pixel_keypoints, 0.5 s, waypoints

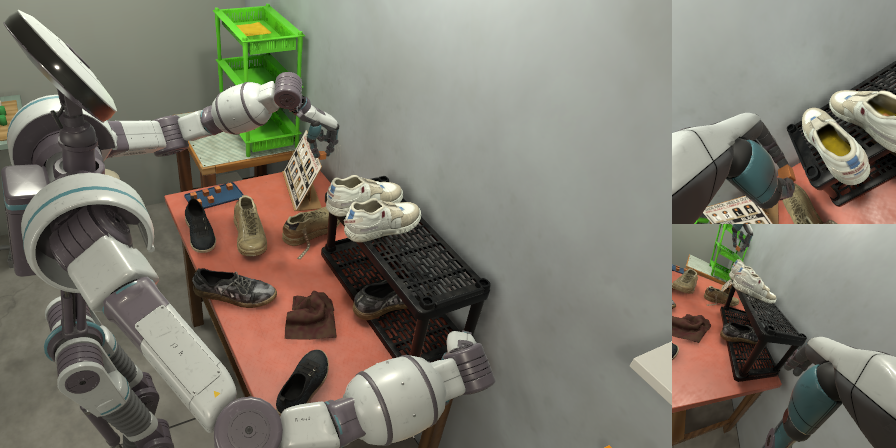R 273 350 1382, -2 68 73, 31 -69 65, 119, tips 21 -12 152, 30 128 154, 6 128 155. L -45 -236 1899, -7 79 60, -89 23 -40, 6, tips 21 -39 153, 24 -76 155, 9 -55 79. Base. Camera 1399, 7 -79 -61

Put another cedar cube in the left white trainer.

R621678500608756500618682500t500500500m500500500 L515354467510405470514404468t501489497i502511497m500501500 B500500500
